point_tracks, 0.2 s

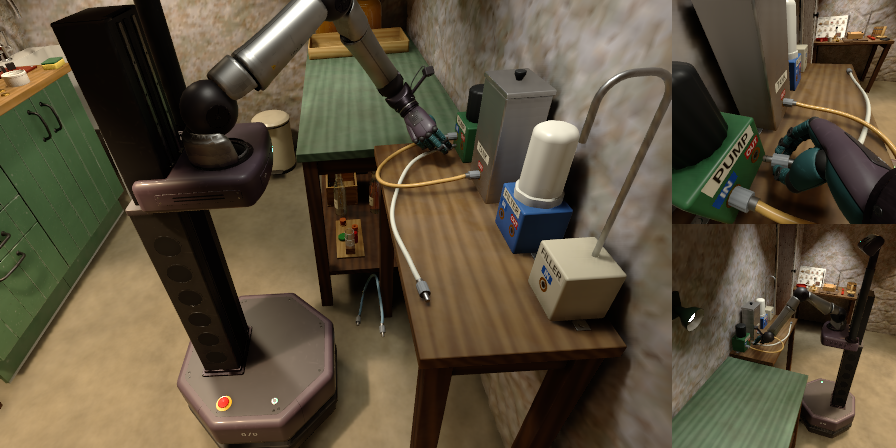R 312 -225 1135, 69 55 46, 3 62 -78, 15, tips 15 32 124, 24 61 125, 7 64 126, -10 43 56, -22 42 51. Base. Camera 1402, -7 -78 -62
0: (419.0, 115.9, 1.079)
1: (442.5, 141.5, 1.148)
2: (445.5, 147.1, 1.121)
3: (0.015, 0.032, 0.124)
4: (0.024, 0.061, 0.125)
5: (0.007, 0.064, 0.126)
6: (-0.010, 0.043, 0.056)
7: (-0.022, 0.042, 0.051)
base: (0.000, 0.000, 0.000)

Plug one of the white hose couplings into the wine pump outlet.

0: (423.4, 111.6, 1.084)
1: (446.6, 141.2, 1.142)
2: (447.5, 144.5, 1.127)
3: (0.022, 0.056, 0.115)
4: (0.022, 0.050, 0.121)
5: (0.006, 0.049, 0.119)
6: (-0.011, 0.043, 0.056)
7: (-0.021, 0.041, 0.051)
